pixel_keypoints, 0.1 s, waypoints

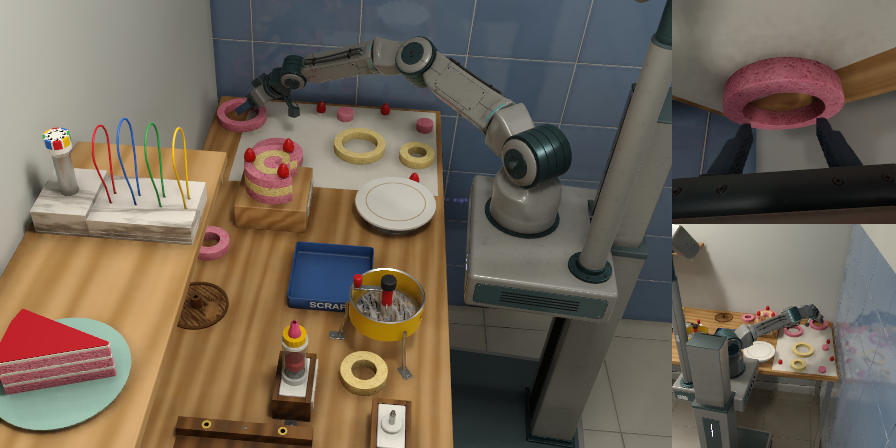R -245 -335 2182, -62 26 74, -54 54 -64, 66. Base. Camera 2095, 3 -75 -66

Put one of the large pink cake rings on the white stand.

R436298501420311501403331501 B500500500
